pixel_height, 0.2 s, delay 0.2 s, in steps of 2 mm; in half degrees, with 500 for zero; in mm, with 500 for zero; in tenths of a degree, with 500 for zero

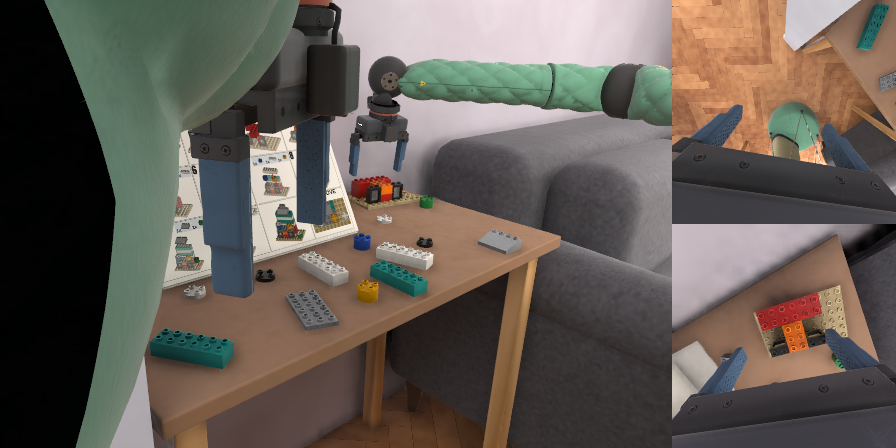R 101 287 1207, -7 99 13, 89 0 46, 110. L -33 118 309, 0 100 0, 30 0 95, 110. Base. Camera 1113, 1 34 94, 100 -3 0

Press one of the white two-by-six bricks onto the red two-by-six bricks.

R384179414494545498500 L277234497 B500500500
